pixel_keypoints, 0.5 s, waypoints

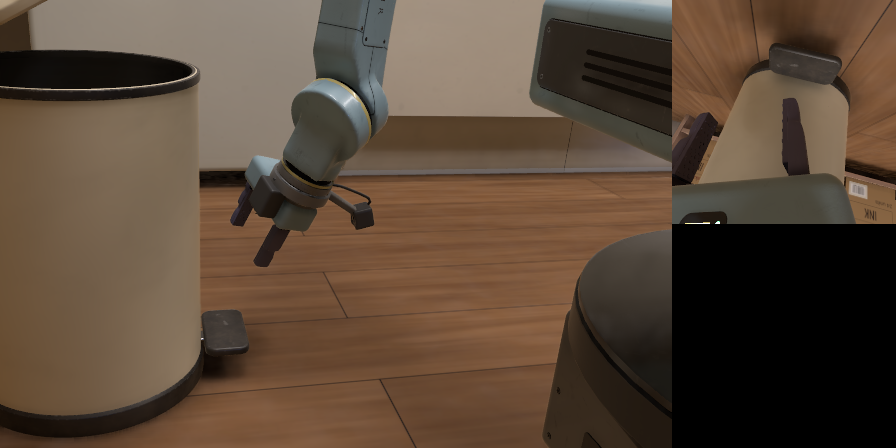R -85 34 811, -46 78 42, 45 61 -65, 66. Camera 462, 6 -93 -36

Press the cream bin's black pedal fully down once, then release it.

R502386501440479503472552498
